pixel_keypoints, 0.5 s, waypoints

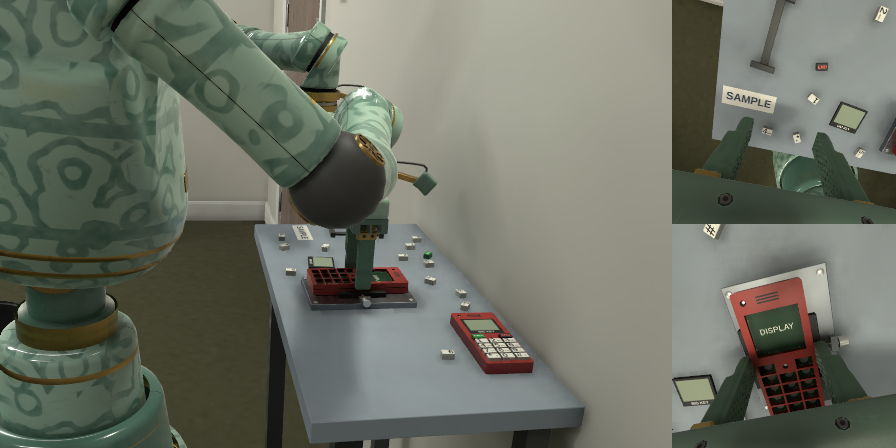R 30 65 1033, -5 95 31, 19 32 -93, 58. L -37 -66 1203, -6 95 30, 20 31 -93, 58. Base. Camera 1196, 6 -95 -31

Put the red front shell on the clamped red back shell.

R526446500514551507528589493 L480328500
